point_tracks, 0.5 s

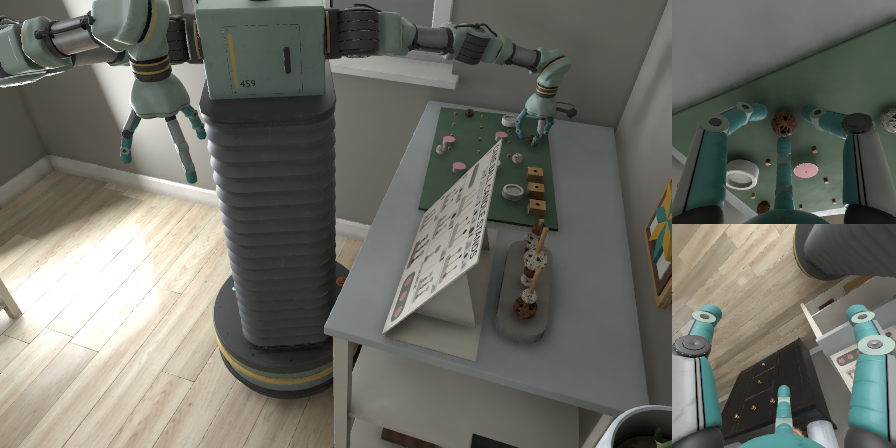R -291 -125 903, 0 76 65, 100 -6 6, 142, tips 0 -82 147, 71 41 147, -71 41 147. L 624 -274 1603, 0 76 65, -11 64 -76, 45, tips 0 31 146, 27 -15 146, -27 -15 146. Base. Camera 857, 0 -76 -65
0: (156.6, 90.5, 0.825)
1: (125.8, 155.4, 0.898)
2: (218.0, 150.9, 0.908)
3: (0.000, -0.082, 0.147)
4: (0.071, 0.041, 0.147)
5: (-0.071, 0.041, 0.147)
10: (541.6, 102.0, 1.525)
11: (533.6, 142.1, 1.578)
12: (529.8, 131.6, 1.628)
13: (0.000, 0.031, 0.146)
14: (0.027, -0.015, 0.146)
15: (-0.027, -0.015, 0.146)
base: (0.000, 0.000, 0.000)

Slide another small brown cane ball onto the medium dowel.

0: (156.2, 90.4, 0.825)
1: (125.5, 155.3, 0.898)
2: (217.7, 150.7, 0.908)
10: (541.5, 102.4, 1.526)
11: (533.0, 141.2, 1.585)
12: (530.1, 133.0, 1.623)
13: (0.000, 0.023, 0.146)
14: (0.019, -0.011, 0.146)
15: (-0.019, -0.012, 0.146)
